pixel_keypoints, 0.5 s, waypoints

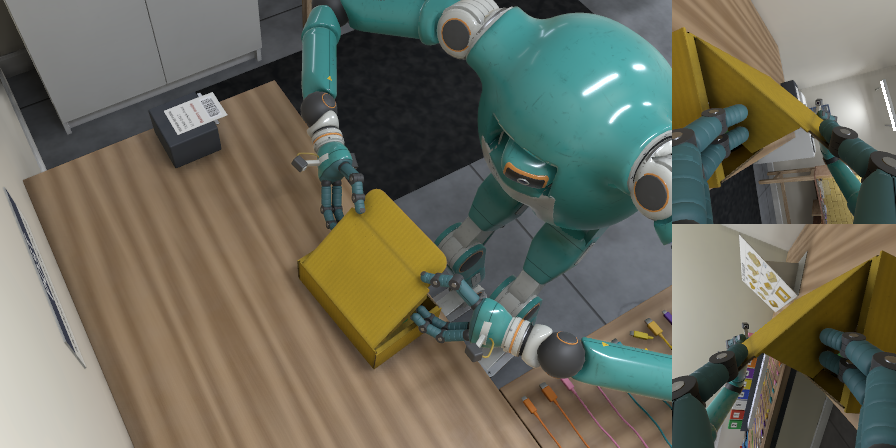R 25 -13 1273, 25 89 -37, -39 44 80, 66, tips 0 -42 145, 12 40 147, -12 41 146. L 153 126 1183, -86 -34 38, 7 -81 -58, 66, tips 0 42 146, 12 -41 146, -12 -41 147. Base. Camera 1199, 2 -54 -84

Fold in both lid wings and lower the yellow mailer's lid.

R496405500524469494501507506t500491500i500508500m500511500 L662640458596572474594632472t500500500i500500500m500500499 B500500500
